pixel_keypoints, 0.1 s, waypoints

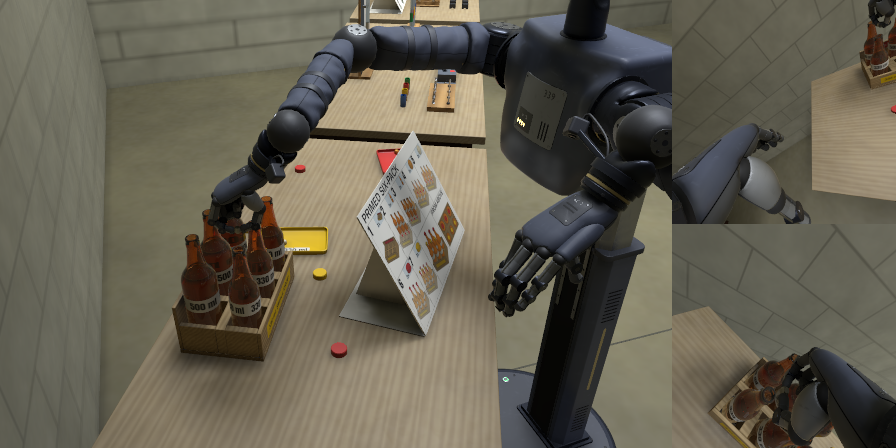R -181 18 1148, 2 84 54, -100 3 -2, 1, tips 18 35 106, 19 57 108, 7 45 63, -10 43 56, -22 42 51. L 258 79 797, 2 84 54, 94 -20 27, 96, tips 15 12 123, 21 -106 124, 4 -106 125, -13 -107 122, -28 -104 102. Base. Camera 903, -2 -84 -54

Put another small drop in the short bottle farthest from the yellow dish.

R395451512405534511397533511t502505499i501494497m500500500r501500500l501499501 L715470500 B500500500
